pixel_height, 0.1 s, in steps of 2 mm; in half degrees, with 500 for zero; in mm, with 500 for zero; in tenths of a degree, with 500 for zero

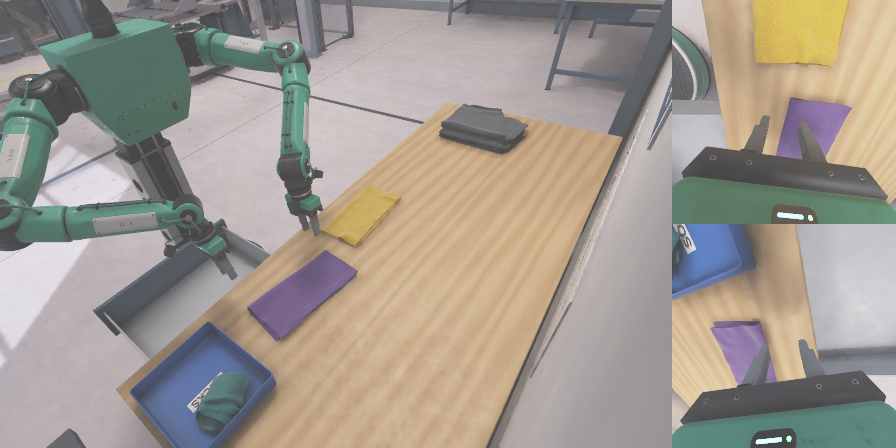R -379 749 670, 23 96 -16, -70 28 66, 43. L -154 750 822, 10 99 -14, 71 -17 -68, 42. Base. Camera 1646, -7 67 74, 99 10 0

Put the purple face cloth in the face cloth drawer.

R237278446503501503500 L310233445498500498500
